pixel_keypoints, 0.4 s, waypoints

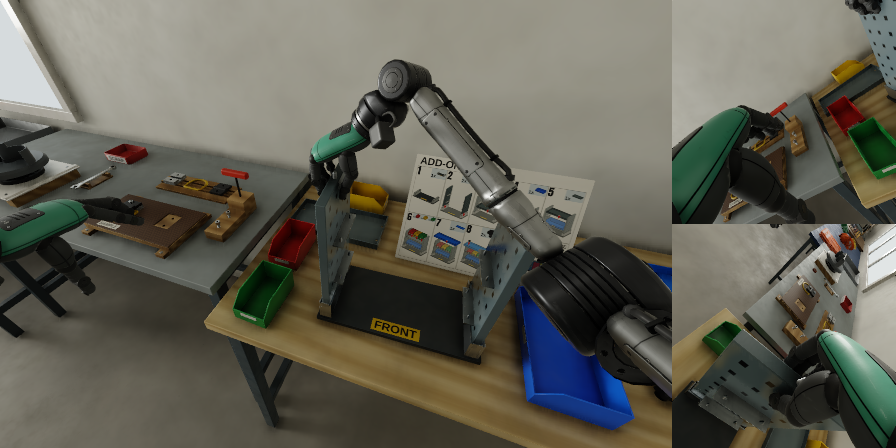R -4 -59 549, 3 70 71, -98 -13 17, 12, tips 15 32 124, 22 59 125, 4 58 125, -13 57 122, -28 55 109. L -344 42 452, 11 48 87, -29 85 -44, 96, tips 15 12 123, 21 -106 124, 4 -106 125, -13 -107 122, -28 -104 102. Base. Head 0 38. Camera 633, 0 -77 -64

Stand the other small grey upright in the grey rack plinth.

R494366521502454517492452513t502540479i497474486m500489494r501493497l501499500 L198478498 B500500500 E499500
